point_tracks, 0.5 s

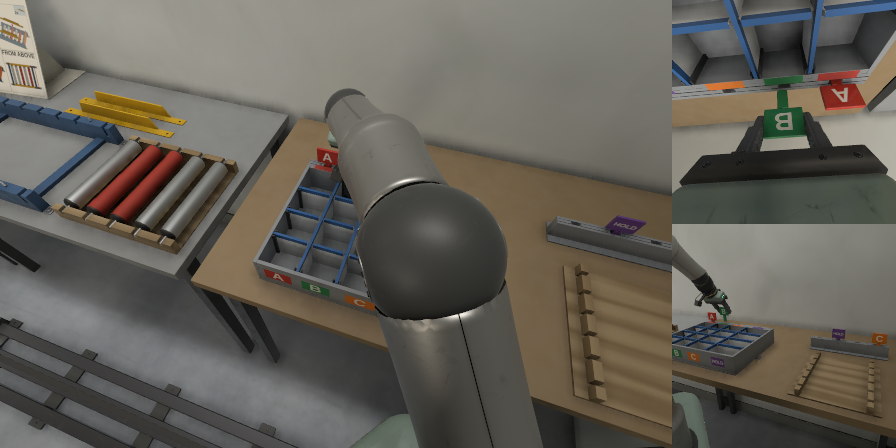R 63 -165 745, 19 6 98, -94 -26 20, 53. Base. Camera 635, 0 -60 -80
0: (355.4, 133.9, 0.628)
1: (377.8, 154.5, 0.738)
2: (347.1, 147.6, 0.752)
base: (0.000, 0.000, 0.000)

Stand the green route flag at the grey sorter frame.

0: (353.9, 135.1, 0.630)
1: (374.4, 154.9, 0.742)
2: (347.6, 148.8, 0.754)
